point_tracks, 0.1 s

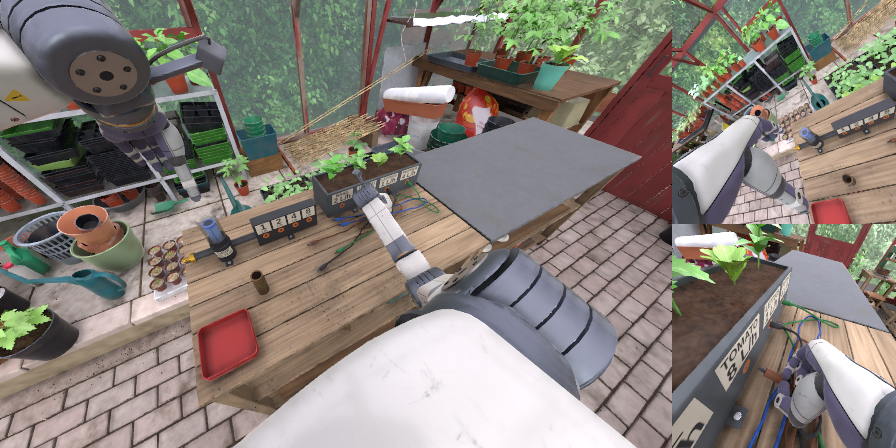R 150 -63 905, -18 33 93, 91 -30 28, 0, tips 17 38 106, 19 54 109, 7 45 62, -10 43 56, -22 42 51. L -257 -80 378, 0 68 74, 63 57 -52, 96, tips 15 12 123, 21 -106 124, 4 -106 125, -13 -107 122, -28 -104 102. Base. Camera 1452, 0 -68 -74
0: (383.4, 194.1, 0.794)
1: (370.0, 208.2, 0.902)
2: (374.2, 206.8, 0.908)
3: (0.017, 0.038, 0.106)
4: (0.019, 0.054, 0.109)
5: (0.007, 0.045, 0.062)
6: (-0.010, 0.043, 0.056)
7: (-0.022, 0.042, 0.051)
10: (136.4, 98.4, 0.290)
11: (193.0, 192.7, 0.348)
12: (173.8, 161.0, 0.409)
13: (0.015, 0.012, 0.123)
14: (0.021, -0.106, 0.124)
15: (0.004, -0.106, 0.125)
16: (-0.013, -0.107, 0.122)
17: (-0.028, -0.104, 0.102)
base: (0.000, 0.000, 0.000)

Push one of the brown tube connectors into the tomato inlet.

0: (382.5, 193.6, 0.798)
1: (369.5, 207.6, 0.906)
2: (373.9, 206.3, 0.912)
3: (0.018, 0.043, 0.103)
4: (0.020, 0.047, 0.104)
5: (0.007, 0.044, 0.063)
6: (-0.011, 0.043, 0.056)
7: (-0.021, 0.041, 0.052)
10: (136.4, 98.4, 0.290)
11: (193.1, 192.8, 0.348)
12: (173.9, 161.1, 0.408)
base: (0.000, 0.000, 0.001)
